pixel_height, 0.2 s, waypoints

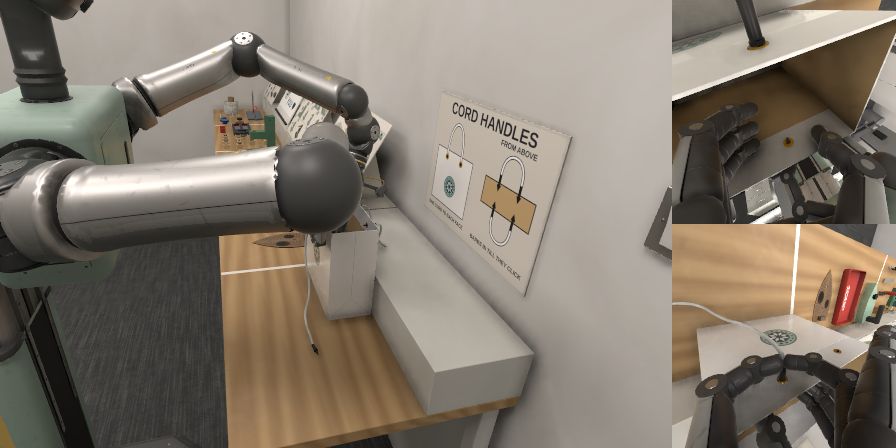R -39 450 863, -13 82 56, -33 -57 75, 0, tips 0 -10 129, 23 97 134, 0 7 131, -23 97 134. L 11 447 877, -27 88 -39, -1 -41 -91, 57, tips 0 39 145, 23 -36 146, 0 -36 147, -23 -34 146. Base. Camera 659, 2 45 89, 100 -4 0

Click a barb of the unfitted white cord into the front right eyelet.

R309229209500500500501t500503498i500502499m500493496r500500500 L334226211500500500503t500503500i500500500m500500500r500502500 B500500500
